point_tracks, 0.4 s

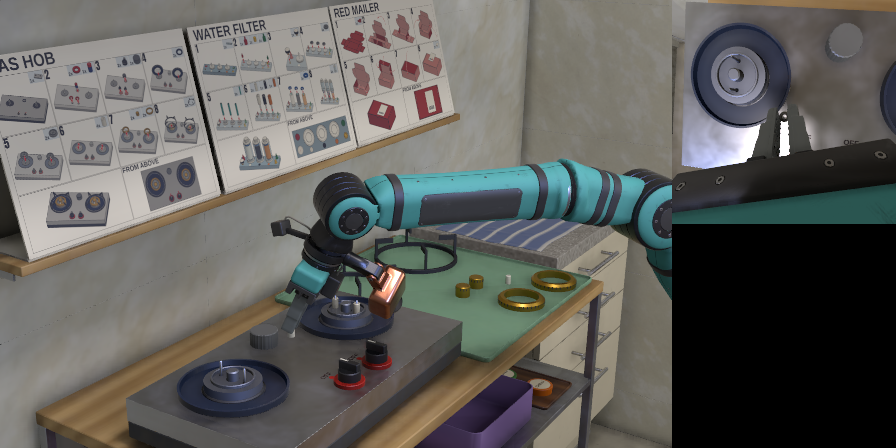R -72 159 1593, -39 83 40, 27 -31 91, 11. Camera 831, 0 -95 -31
0: (318.6, 260.5, 1.545)
1: (287.6, 325.0, 1.579)
2: (293.5, 317.4, 1.607)

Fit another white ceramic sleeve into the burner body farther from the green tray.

0: (273.9, 284.7, 1.498)
1: (243.3, 349.8, 1.533)
2: (247.3, 344.4, 1.552)
